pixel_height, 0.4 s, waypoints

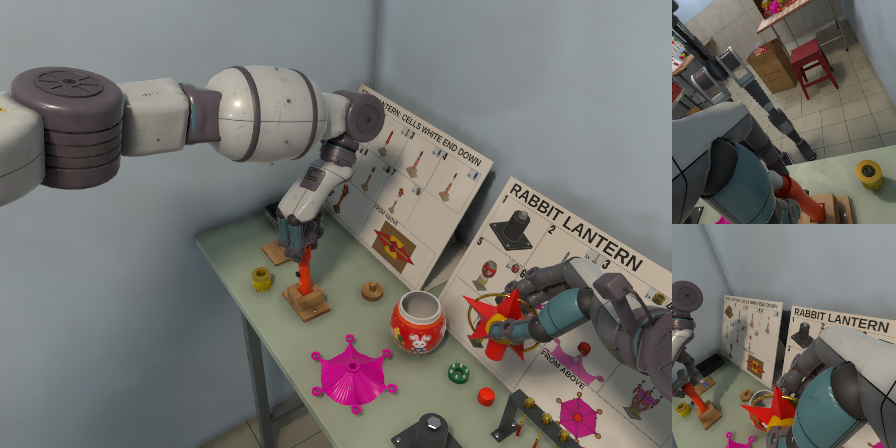R 217 498 457, -63 71 33, 46 0 89, 28, tips 22 32 153, 30 80 154, 6 80 154. L -57 627 738, -1 100 -1, 57 1 82, 11, tips 22 -36 153, 23 -80 154, 9 -54 92. Base. Camera 770, 0 61 79, 100 0 0

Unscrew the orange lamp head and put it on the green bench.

R508314273500500500485t503523494i500484495m500493497 L303247143500436499489t502477493i503522493m500500493
